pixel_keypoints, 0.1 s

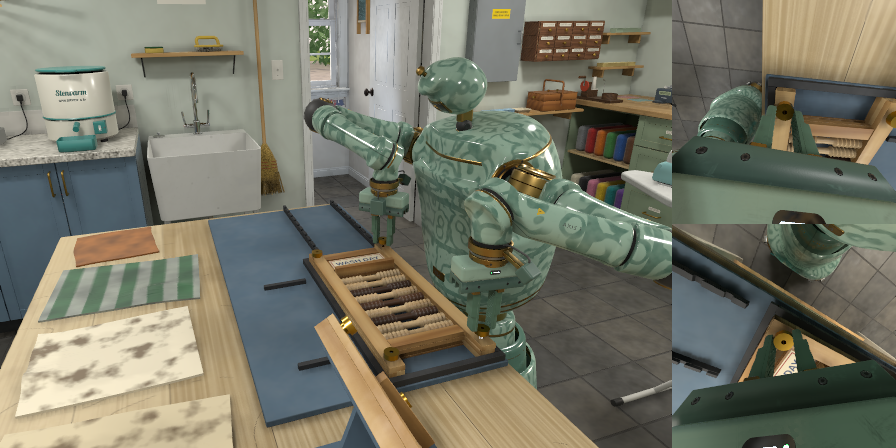R 116 37 1209, 2 93 37, 88 16 -44, 25. L 250 168 845, 1 93 37, -98 9 -18, 23. Base. Camera 1420, -1 -93 -37

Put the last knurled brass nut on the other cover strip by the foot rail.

R547453501542521496550522505 L651551500638646502649645497 B500500500
